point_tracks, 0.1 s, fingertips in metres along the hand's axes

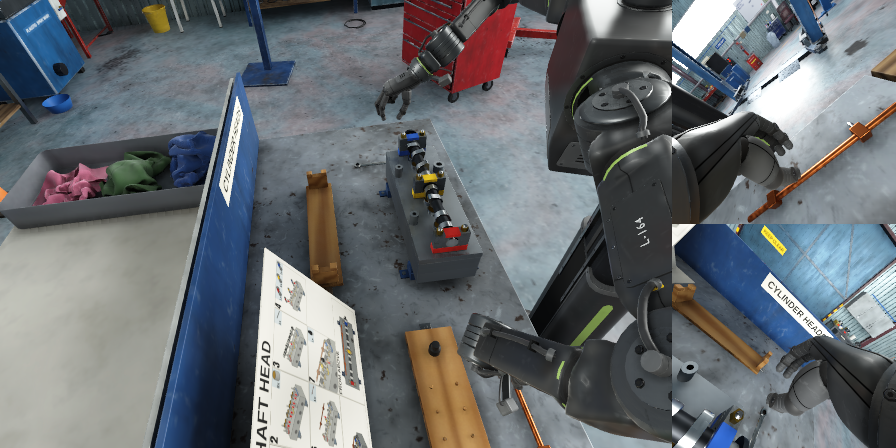R 147 -288 977, -9 69 72, -99 0 -12, 29, tips 12 19 105, 20 60 105, 5 60 105, -8 34 56, -18 33 50. L 346 285 655, 16 67 73, -98 17 5, 23, tips 12 -21 105, 20 -57 106, 5 -57 105, -8 -34 56, -18 -33 50. Base. Camera 773, -9 -68 -73
0: (400.1, 69.7, 0.890)
1: (399.3, 114.7, 0.980)
2: (381.5, 114.1, 0.974)
3 thumb: (0.012, 0.019, 0.105)
4 index: (0.020, 0.060, 0.105)
5 middle: (0.005, 0.060, 0.105)
6 ring: (-0.008, 0.034, 0.056)
7 little: (-0.018, 0.033, 0.050)
10: (546.8, 355.5, 0.568)
11: (516.8, 384.7, 0.657)
12: (541.5, 381.1, 0.654)
13 thumb: (0.012, -0.021, 0.105)
14 index: (0.020, -0.057, 0.106)
15 middle: (0.005, -0.057, 0.105)
16 ring: (-0.008, -0.034, 0.056)
17 little: (-0.018, -0.033, 0.050)
base: (0.000, 0.000, 0.000)

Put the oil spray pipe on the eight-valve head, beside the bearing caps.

0: (400.2, 69.7, 0.890)
1: (399.3, 114.7, 0.980)
2: (381.4, 114.1, 0.974)
3 thumb: (0.012, 0.018, 0.104)
4 index: (0.020, 0.060, 0.106)
7 little: (-0.018, 0.032, 0.050)
10: (545.8, 362.0, 0.574)
11: (516.1, 390.1, 0.662)
12: (540.8, 386.5, 0.660)
15 middle: (0.005, -0.058, 0.105)
